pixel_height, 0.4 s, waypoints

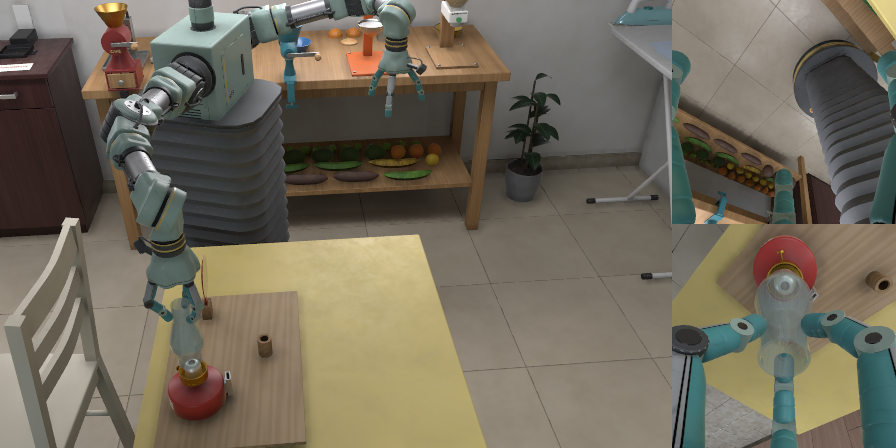R -303 847 936, 0 100 0, 93 0 38, 32, tips 0 -24 146, 21 11 146, -21 12 146. L 153 771 1717, 0 100 0, -25 0 -97, 142, tips 0 82 147, 71 -41 147, -71 -41 147. Base. Camera 1107, -1 57 82, 100 1 0

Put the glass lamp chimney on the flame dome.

R181311256500500500485t500512495i484492492m515492493 L393099336500500500500 B500500500
